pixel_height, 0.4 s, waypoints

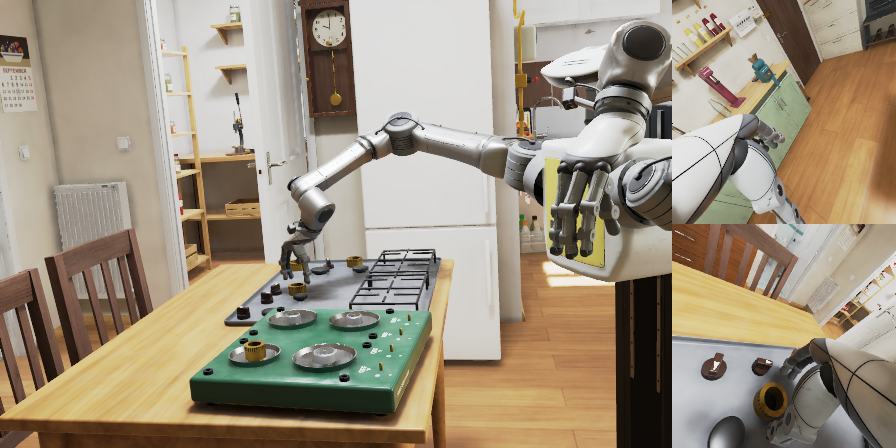R -147 486 1887, 1 100 0, -61 0 79, 70, tips 12 8 134, 25 94 135, 7 94 135, -11 44 71. L 292 187 828, 0 100 1, 69 0 72, 104, tips 9 10 133, 25 -112 135, 6 -113 135, -11 -113 131. Base. Camera 539, -1 18 98, 100 8 0

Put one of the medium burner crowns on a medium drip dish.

R296276052500500501501t500500500i500500500m500500500r500500500 L586233352 B500500500
